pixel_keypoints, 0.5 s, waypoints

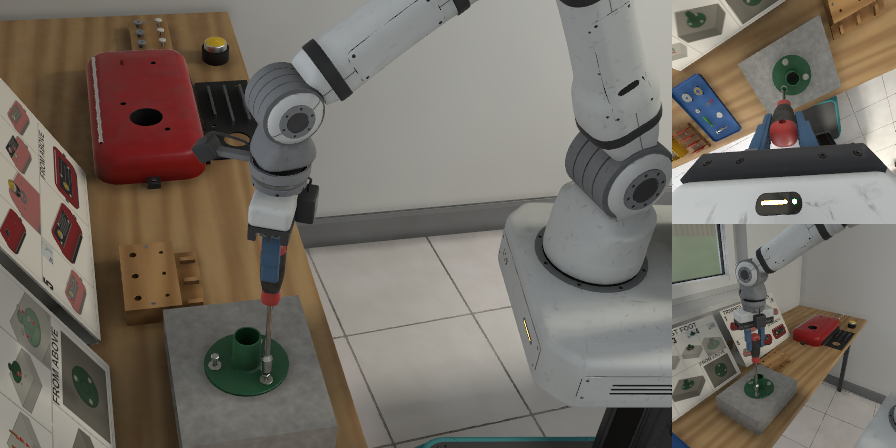R -75 45 1185, -9 77 63, 15 -61 78, 31. Base. Camera 1065, 7 -78 -63

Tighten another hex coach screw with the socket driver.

R442432502444556515430546487 B500500500
